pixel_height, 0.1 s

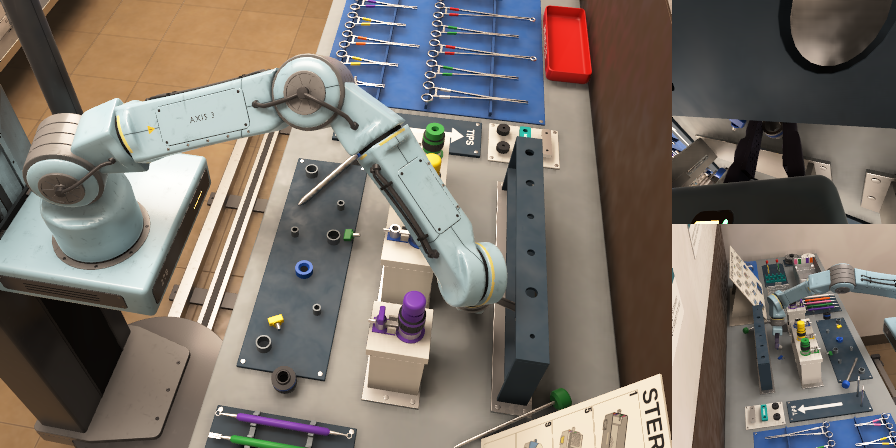R 222 905 574, 20 91 35, -21 39 -90, 24. Base. Camera 917, 0 77 63, 100 0 0

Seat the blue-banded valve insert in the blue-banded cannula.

R471300013502501501477 B500500500
